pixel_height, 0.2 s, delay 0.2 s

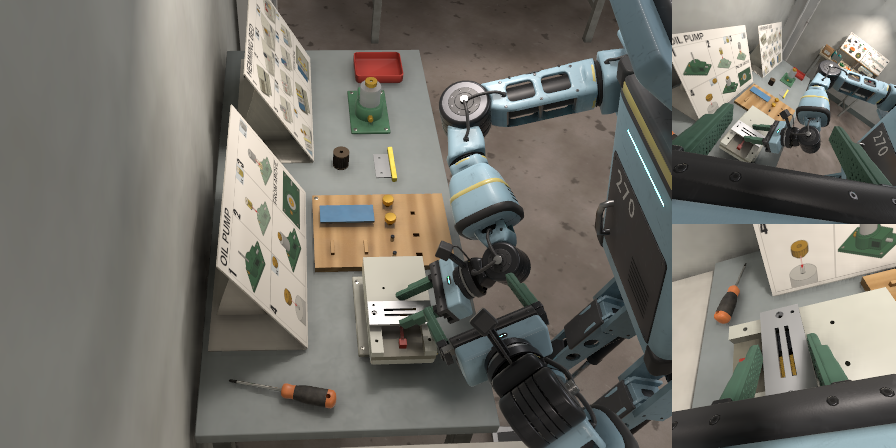R 161 1106 773, -79 61 -5, -5 1 100, 51. L 206 788 566, -20 32 93, 92 -27 29, 110. Base. Camera 1193, 2 75 66, 100 -3 0

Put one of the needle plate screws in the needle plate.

R404308085500500501511 L471300405 B500500500
